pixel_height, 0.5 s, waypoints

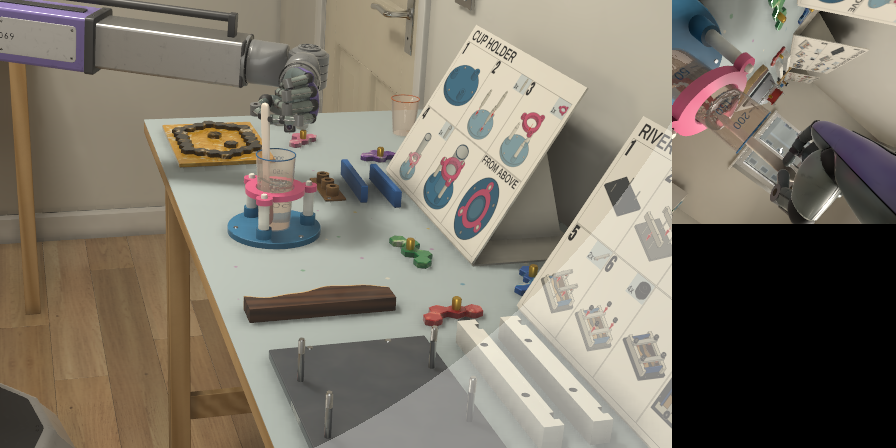R -89 470 1586, -70 2 -71, 71 0 -70, 0, tips 17 37 104, 19 58 104, 7 33 70, -8 29 64, -17 31 56. Base. Camera 659, 2 37 93, 100 -4 0

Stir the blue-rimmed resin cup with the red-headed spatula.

R283111189500500500500t500503497i501494497m500500500r500500499l501500501 B500500500
